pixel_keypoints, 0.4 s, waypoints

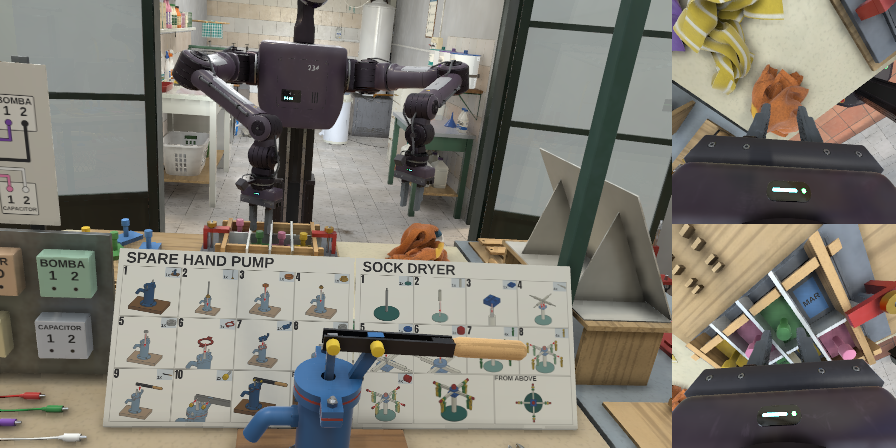R -214 11 1546, -8 94 33, -90 -22 39, 36. L 217 -57 1599, -8 94 34, -70 -30 65, 38. Base. Camera 664, 8 -94 -34

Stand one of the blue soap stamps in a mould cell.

R403415488411481486393474490 L578410500 B500500500
